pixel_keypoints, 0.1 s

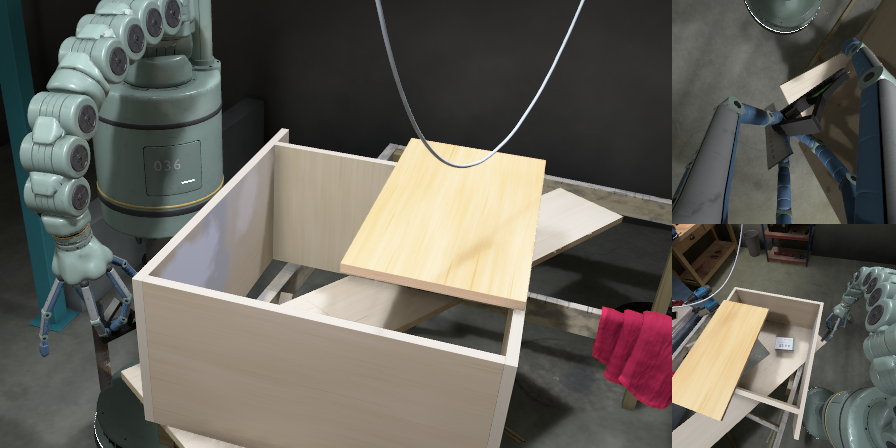R -407 179 1331, 7 78 62, 76 36 -54, 13, tips 0 -13 191, 103 -33 189, 8 10 191, -8 11 191, -103 -33 189. Camera 1753, 5 -87 -49

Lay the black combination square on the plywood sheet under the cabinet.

R259604519267666522286687513t500541477i500500500m480470481r519471482l500500500
